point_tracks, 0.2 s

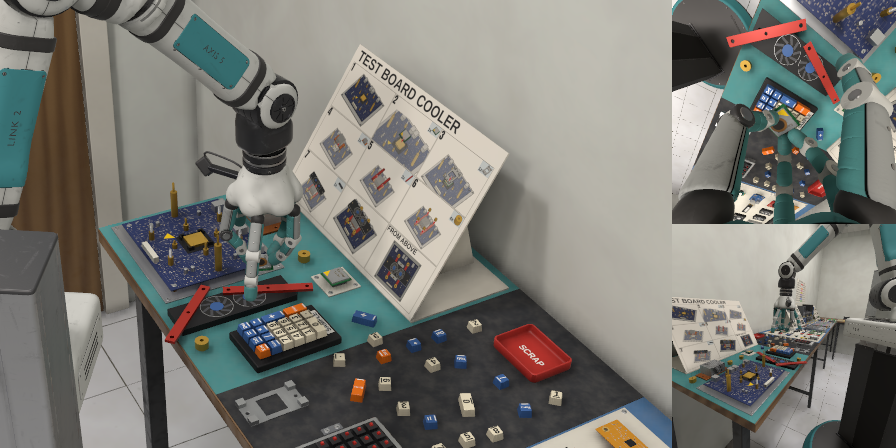R -102 42 1611, -3 83 56, 99 -6 14, 17, tips 0 -23 147, 90 -29 145, 7 11 146, -7 11 147, -90 -29 145. Base. Camera 1085, 4 -83 -56
0: (263.7, 181.5, 1.543)
1: (251.2, 252.9, 1.608)
2: (277.0, 251.2, 1.614)
3: (0.000, -0.023, 0.147)
4: (0.090, -0.029, 0.145)
5: (0.007, 0.011, 0.146)
6: (-0.007, 0.011, 0.147)
7: (-0.090, -0.029, 0.145)
base: (0.000, 0.000, 0.000)

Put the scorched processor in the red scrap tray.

0: (295.0, 193.6, 1.514)
1: (286.8, 265.3, 1.581)
2: (302.9, 265.1, 1.582)
3: (0.000, -0.016, 0.144)
5: (0.005, 0.006, 0.144)
6: (-0.005, 0.007, 0.144)
7: (-0.090, -0.030, 0.145)
